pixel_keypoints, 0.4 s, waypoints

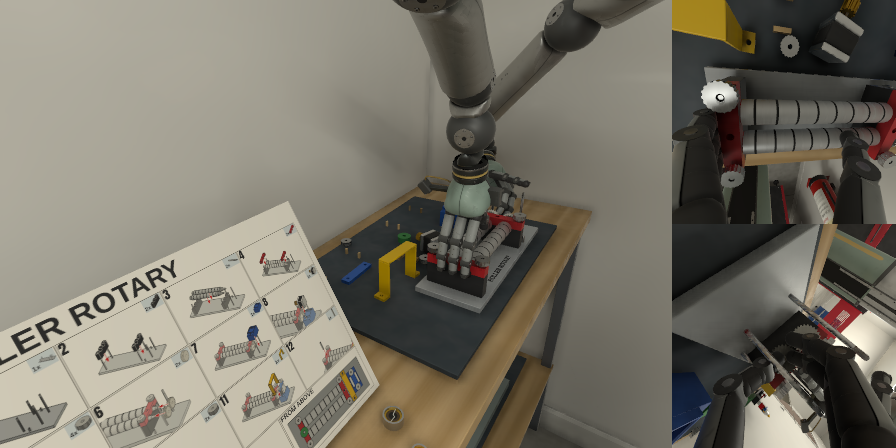R 370 -27 946, -6 83 -56, 57 -43 -70, 1, tips 0 -9 143, 23 11 147, 0 10 146, -23 103 129. L 259 38 779, 17 82 55, 59 -53 61, 126, tips 0 76 145, 23 -76 146, 0 -76 146, -23 -76 146. Base. Camera 473, -6 -90 -43

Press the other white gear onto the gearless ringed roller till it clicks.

R648424501646489511665474489t500478505i500504500m500508501r500500500 L633447502645498499618557508t500500500i500509504m500510504r500509504 B500501501
